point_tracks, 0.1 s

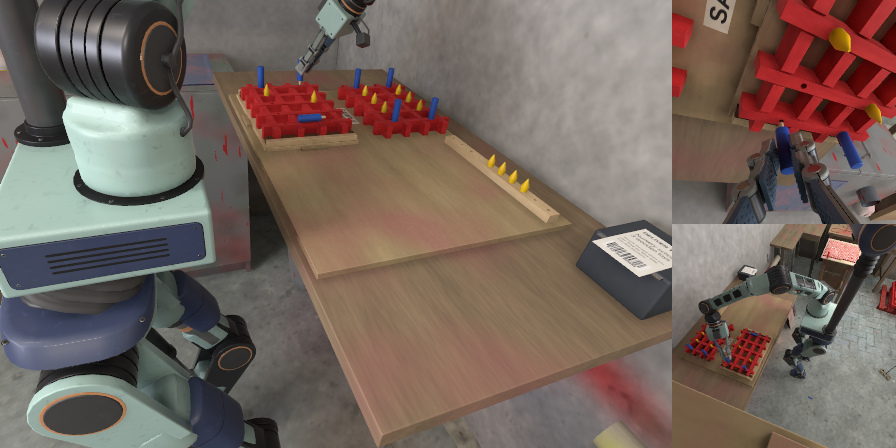R -74 -395 1034, -57 45 69, -50 48 -72, 15. Base. Camera 1273, 10 -80 -59
0: (332.2, 26.7, 0.951)
1: (308.9, 62.6, 1.047)
2: (301.2, 65.5, 1.022)
base: (0.000, 0.000, 0.000)

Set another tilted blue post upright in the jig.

0: (332.0, 29.7, 0.955)
1: (307.2, 65.8, 1.045)
2: (302.7, 67.5, 1.031)
